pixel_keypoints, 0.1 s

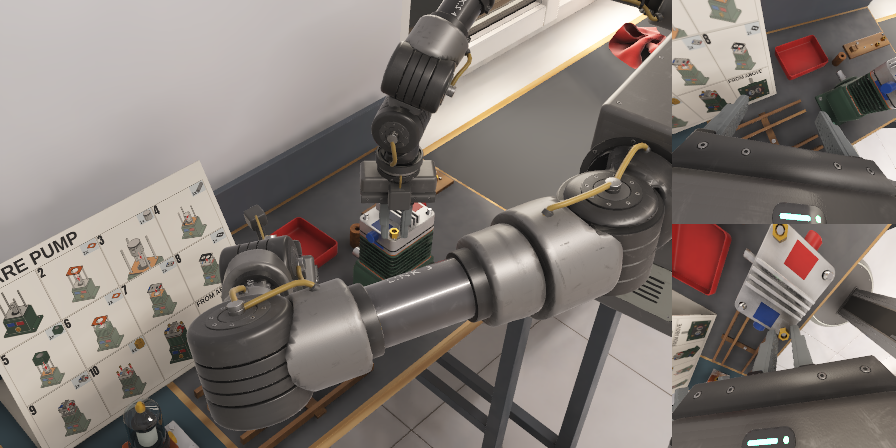R 92 8 1346, 0 74 67, 100 -1 2, 19. L -95 84 1290, -10 11 99, 99 -10 11, 94. Camera 1128, 0 -74 -67

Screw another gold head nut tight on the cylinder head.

R561417500547512495567500505 L439575500
